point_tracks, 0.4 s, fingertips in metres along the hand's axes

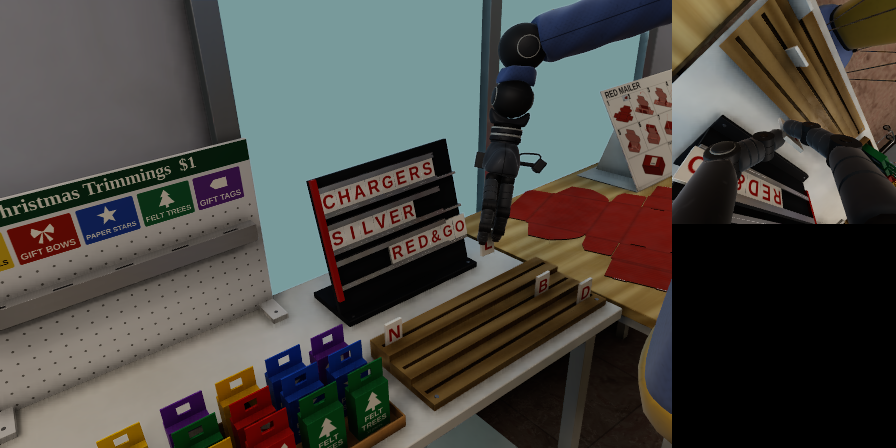R 309 13 1068, -13 98 14, -20 12 -97, 22, tips 0 -10 175, 15 8 176, -15 62 178. Camera 627, -9 -90 -43
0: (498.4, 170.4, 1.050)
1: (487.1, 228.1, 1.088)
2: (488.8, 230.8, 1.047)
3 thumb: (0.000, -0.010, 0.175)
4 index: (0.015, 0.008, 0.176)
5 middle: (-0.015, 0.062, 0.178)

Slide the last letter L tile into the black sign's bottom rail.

0: (504.3, 155.6, 1.140)
1: (495.2, 210.5, 1.162)
2: (496.2, 210.8, 1.135)
3 thumb: (0.000, -0.001, 0.171)
4 index: (0.015, -0.009, 0.167)
